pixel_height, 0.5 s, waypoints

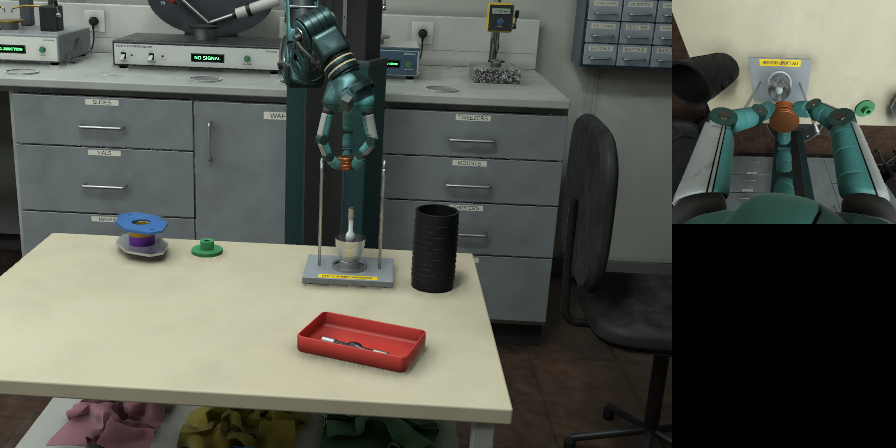R 30 368 1572, 0 100 -1, -85 1 53, 24, tips 0 -20 151, 17 10 152, -18 11 152. Base. Camera 602, 1 30 95, 100 -3 0

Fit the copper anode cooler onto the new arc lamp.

R352172203501500500485t500522488i469484479m531483480 B500500500
